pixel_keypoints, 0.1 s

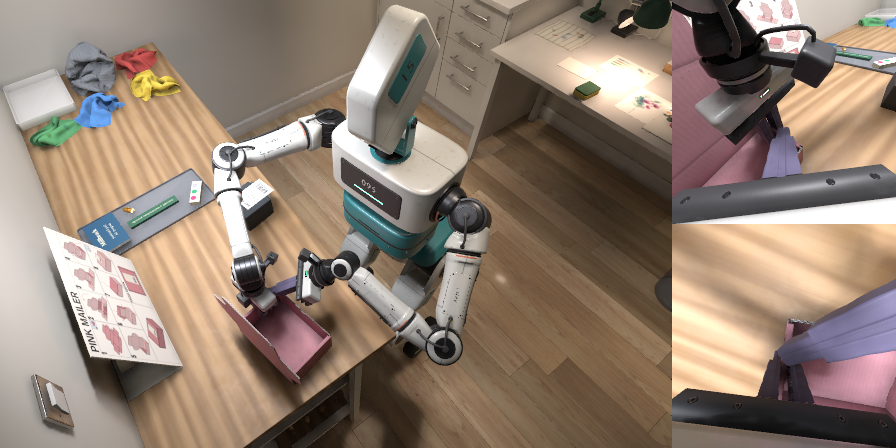R -217 251 1223, -2 55 83, 73 58 -36, 12. L -184 193 1182, -80 35 49, 1 -81 59, 0. Base. Camera 1157, -3 -59 -81

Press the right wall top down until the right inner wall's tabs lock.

R420604502422625502427632504 L468587509 B500500500
